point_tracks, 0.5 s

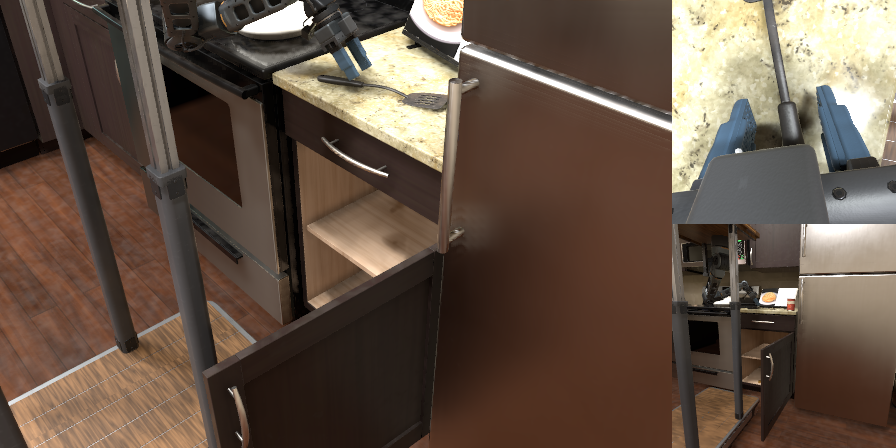R 52 -362 1648, 53 82 24, -49 52 -69, 51. Camera 1518, -3 -81 -59
0: (330.3, 22.2, 1.619)
1: (364.6, 62.1, 1.673)
2: (350.1, 73.5, 1.623)

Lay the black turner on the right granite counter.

0: (299.5, 7.3, 1.638)
1: (342.0, 41.0, 1.671)
2: (326.8, 51.5, 1.621)
